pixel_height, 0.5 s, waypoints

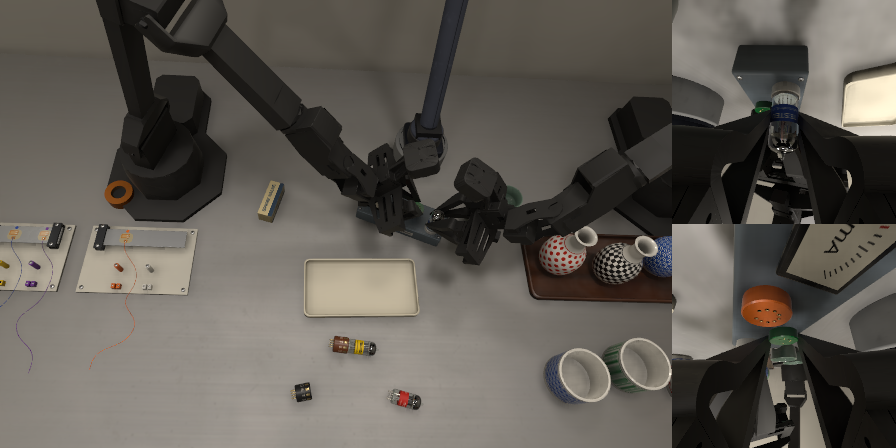R 178 689 375, 72 69 6, -8 0 100, 24. L 199 673 341, -64 70 32, -43 1 -90, 21. Camera 734, 5 90 44, 100 -5 0

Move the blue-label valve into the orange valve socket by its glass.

R417204045499500500490 L433214078507500501490
